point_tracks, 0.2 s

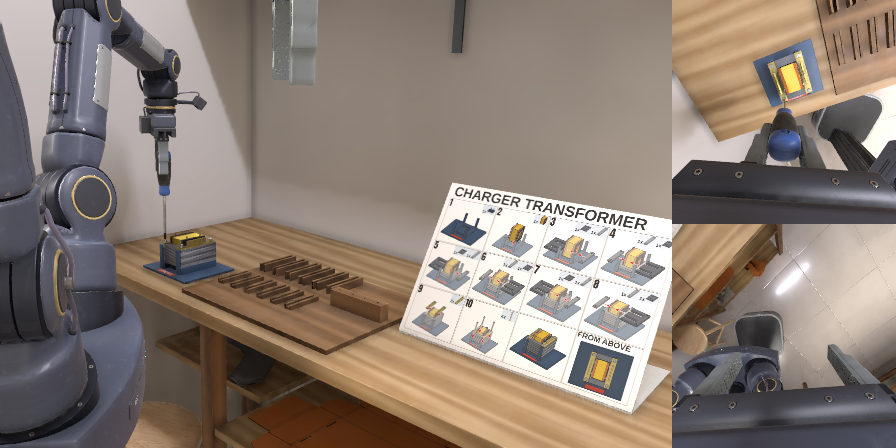R -40 -141 599, -3 97 25, 20 25 -95, 110. L -389 -126 1470, -5 97 23, 39 23 -89, 31. Base. Camera 493, 3 -97 -25
0: (293.0, -74.8, 0.569)
1: (281.8, 66.3, 0.660)
2: (302.0, 69.7, 0.537)
10: (159.9, 112.2, 1.442)
11: (162.6, 168.3, 1.447)
12: (159.1, 164.7, 1.493)
base: (0.000, 0.000, 0.000)

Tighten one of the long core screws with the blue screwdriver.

0: (292.9, -74.7, 0.569)
1: (281.7, 66.3, 0.660)
2: (302.0, 69.8, 0.537)
10: (160.0, 114.6, 1.443)
11: (164.2, 170.3, 1.454)
12: (157.9, 167.5, 1.488)
